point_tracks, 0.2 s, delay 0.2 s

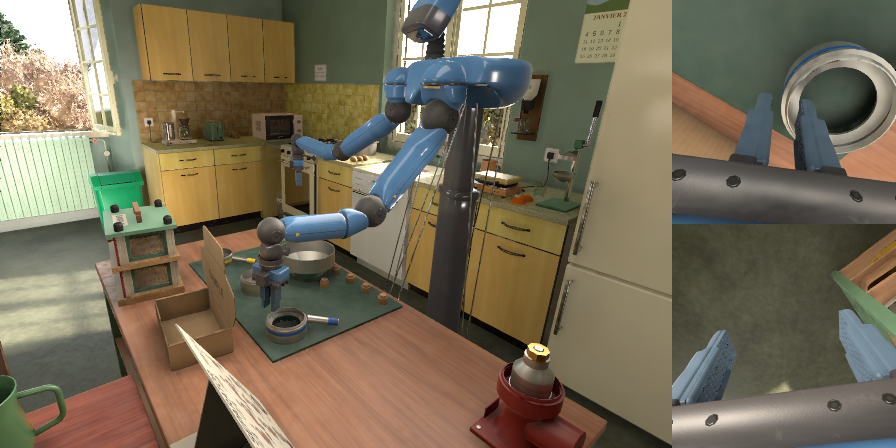R -206 -234 2135, -2 94 34, 15 33 -93, 94. L -186 228 1106, -7 93 36, 86 23 -45, 23. Base. Camera 1453, 2 -94 -34
0: (297.2, 158.8, 2.095)
1: (296.9, 178.2, 2.188)
2: (298.2, 183.0, 2.082)
10: (270.0, 265.3, 1.063)
11: (275.7, 305.5, 1.096)
12: (263.7, 300.5, 1.116)
base: (0.000, 0.000, 0.000)

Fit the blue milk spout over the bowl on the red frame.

0: (297.3, 158.7, 2.095)
1: (297.0, 178.1, 2.188)
2: (298.2, 183.0, 2.082)
10: (270.3, 274.3, 1.072)
11: (276.0, 313.9, 1.105)
12: (264.1, 308.8, 1.124)
